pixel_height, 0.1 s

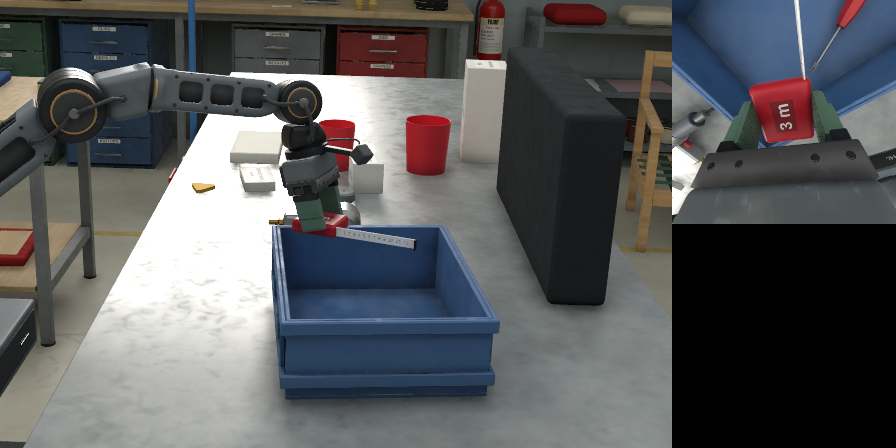R -7 535 1574, 24 97 -10, -36 -1 -93, 63. Camera 705, 1 33 94, 100 -3 0

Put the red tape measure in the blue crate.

R328216171500502499490
